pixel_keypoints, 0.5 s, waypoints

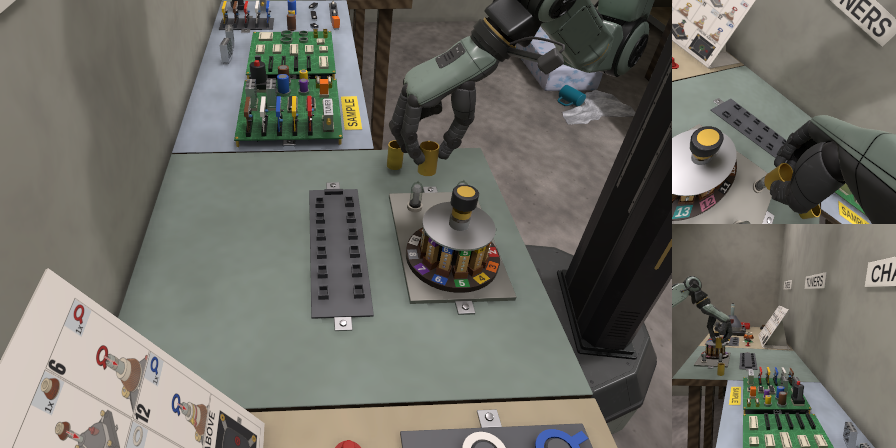R 144 -114 805, 0 75 66, -100 4 -4, 20, tips 20 36 148, 31 74 150, 8 76 150, -14 52 67. Camera 572, 1 -75 -66

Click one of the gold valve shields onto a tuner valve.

R595293513592399512577400512t501513496i499493498m499493497r500500501
